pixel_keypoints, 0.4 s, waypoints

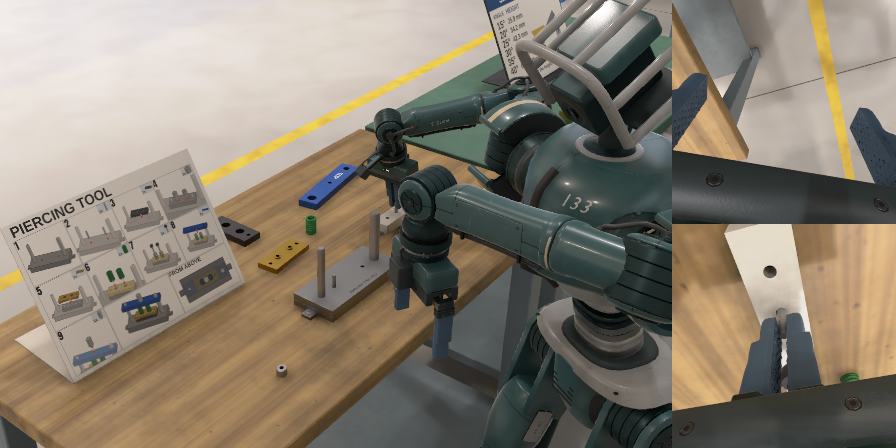R 139 -52 2056, 12 76 63, -79 -32 53, 6. L 118 140 1244, 0 86 51, 37 47 -80, 110. Base. Camera 1052, 0 -86 -51

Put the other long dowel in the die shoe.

R554376481562444482554439481 L587540500
